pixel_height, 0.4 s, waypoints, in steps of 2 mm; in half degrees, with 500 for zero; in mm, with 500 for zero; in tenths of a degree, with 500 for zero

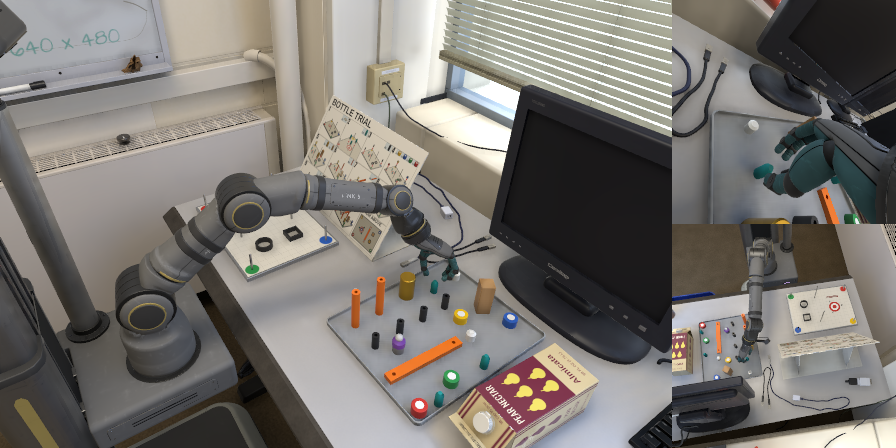R 218 747 818, 0 100 0, 96 0 -27, 28, tips 13 19 104, 20 59 105, 5 59 105. Base. Camera 1541, -1 60 80, 100 1 0

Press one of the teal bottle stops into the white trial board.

R434276392500498500501t500500500i500500500m500500501 B501500500
